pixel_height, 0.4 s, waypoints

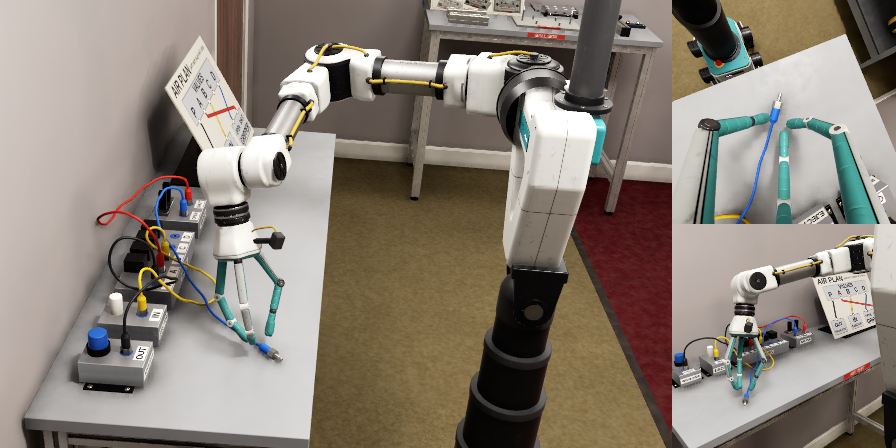R -86 858 1164, 20 94 -27, -82 1 -57, 22, tips 0 -31 199, 10 6 200, -9 5 199. Base. Camera 894, 3 47 88, 100 -7 0

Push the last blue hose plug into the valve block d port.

R255338032499487499501t500500500i500500500m499501501 B500500500
